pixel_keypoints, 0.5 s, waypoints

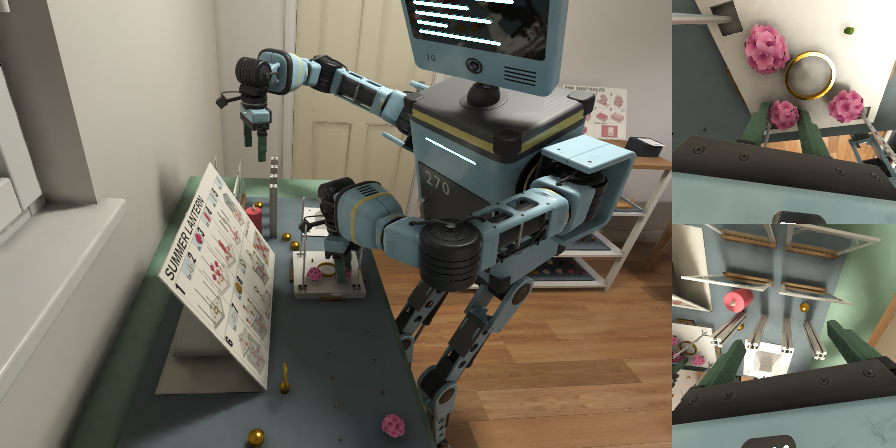R -230 -211 1139, -9 86 50, -47 -48 74, 110. L 21 120 984, 8 88 46, 31 -46 83, 39. Base. Camera 1514, 8 -86 -51

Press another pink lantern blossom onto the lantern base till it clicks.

R418324500 L504508500512560505503584495
